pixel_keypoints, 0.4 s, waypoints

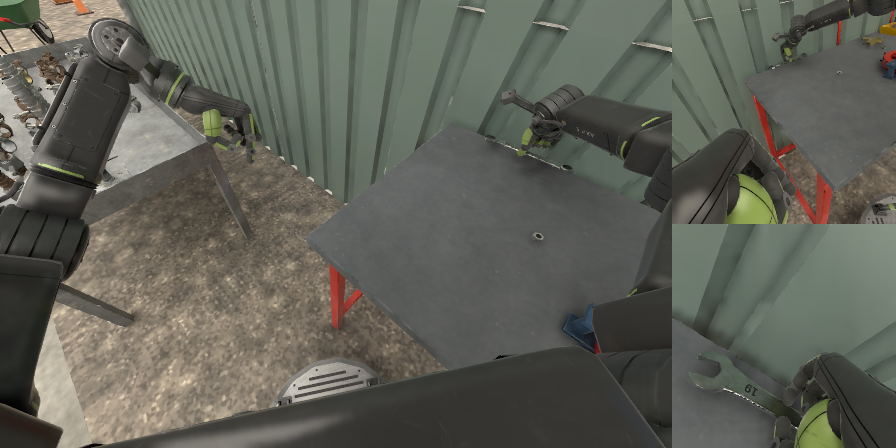R 535 -204 710, 5 54 84, 75 -58 32, 5, tips 16 33 106, 18 61 109, 7 45 63, -10 43 56, -22 42 51. L -170 -129 478, 26 84 47, -84 44 -32, 0, tips 21 -44 80, 17 -48 124, 6 -44 75, -10 -40 66, -22 -39 60. Base. Head -10 53. Camera 481, 0 -60 -80

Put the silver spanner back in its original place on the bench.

R703352539676407536679403532t500505496i503488493m500500500r500500500l501499501 L381298499406402498416396498t501499501i500500500m500500500r500500500l500500500 B500500500 E499500
